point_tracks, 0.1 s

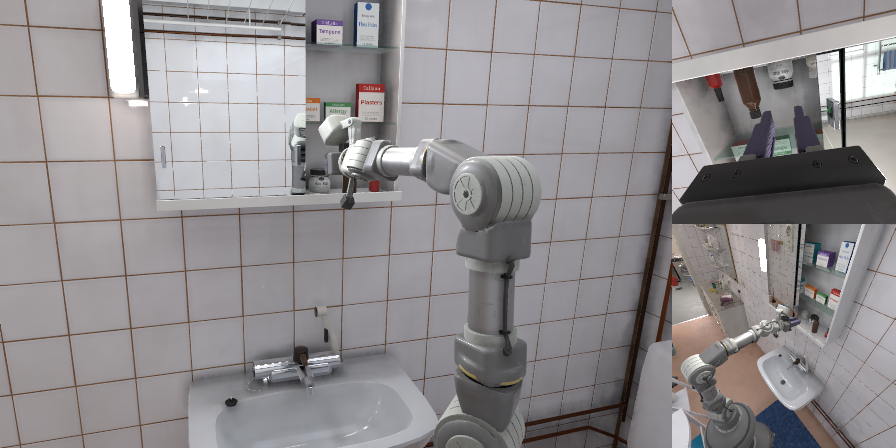R 0 -142 1149, -28 -7 96, -96 6 -28, 30. Camera 784, 2 -97 -24
0: (350.5, 162.2, 1.035)
1: (344.6, 164.8, 1.156)
2: (325.2, 165.3, 1.142)

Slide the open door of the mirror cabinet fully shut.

0: (333.1, 163.2, 1.017)
1: (327.7, 161.3, 1.136)
2: (310.2, 161.7, 1.124)
